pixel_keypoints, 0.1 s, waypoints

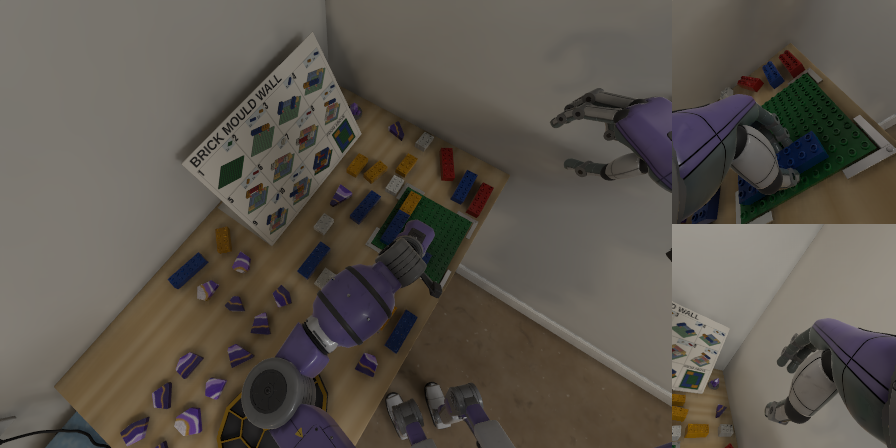R 326 -114 431, -23 -20 95, -37 -89 -27, 48, tips 15 15 124, 24 78 125, 6 78 125, -10 40 66. L 189 63 760, 2 35 94, -56 78 -28, 25, tips 15 -26 124, 24 -66 125, 6 -66 125, -10 -43 55. Base. Camera 769, -2 -35 -94

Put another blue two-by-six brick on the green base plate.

R841365502734412503727337501t499500500i500499500m500500500r500500500 L587516511571546512578531507t504465486i498516494m499517493r500500500 B500500500
